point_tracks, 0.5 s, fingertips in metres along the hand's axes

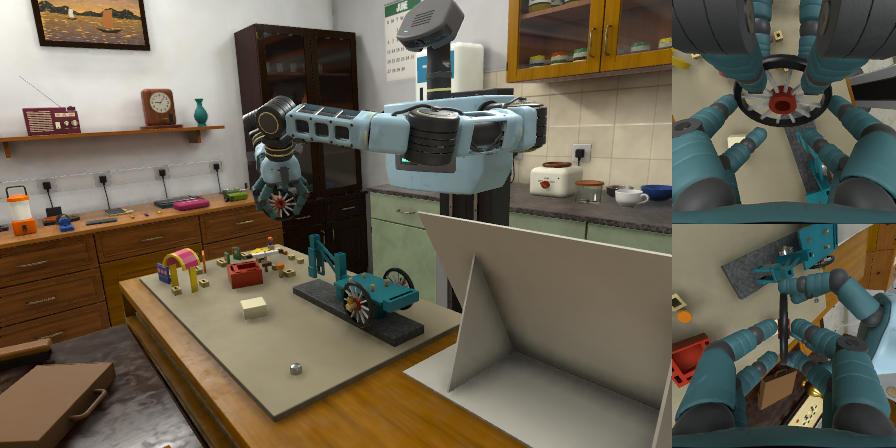R -141 -79 1033, 27 85 -45, 14 -50 -86, 11, tips 18 -13 131, 19 14 131, -19 14 131, -19 -14 131. L -123 -39 996, -2 79 61, 95 -18 27, 81, tips 18 47 131, 19 -50 131, -19 -26 130, -19 27 130. Base. Camera 404, -6 -97 -23
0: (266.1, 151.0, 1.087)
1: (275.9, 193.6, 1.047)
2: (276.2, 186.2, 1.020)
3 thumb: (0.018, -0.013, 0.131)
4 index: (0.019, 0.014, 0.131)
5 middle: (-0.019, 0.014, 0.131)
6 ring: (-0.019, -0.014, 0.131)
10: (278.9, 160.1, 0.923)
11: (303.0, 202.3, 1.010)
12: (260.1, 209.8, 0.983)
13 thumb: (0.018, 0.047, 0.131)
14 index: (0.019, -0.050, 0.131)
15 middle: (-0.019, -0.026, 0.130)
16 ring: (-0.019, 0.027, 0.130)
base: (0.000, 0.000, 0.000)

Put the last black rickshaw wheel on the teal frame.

0: (266.1, 151.0, 1.088)
1: (275.9, 192.2, 1.042)
2: (276.1, 187.5, 1.025)
3 thumb: (0.018, -0.004, 0.129)
4 index: (0.019, 0.001, 0.127)
5 middle: (-0.019, 0.001, 0.127)
6 ring: (-0.019, -0.001, 0.127)
10: (278.9, 160.1, 0.923)
11: (299.9, 202.8, 1.008)
12: (263.4, 209.2, 0.985)
13 thumb: (0.018, 0.035, 0.131)
14 index: (0.019, -0.030, 0.131)
15 middle: (-0.019, -0.025, 0.130)
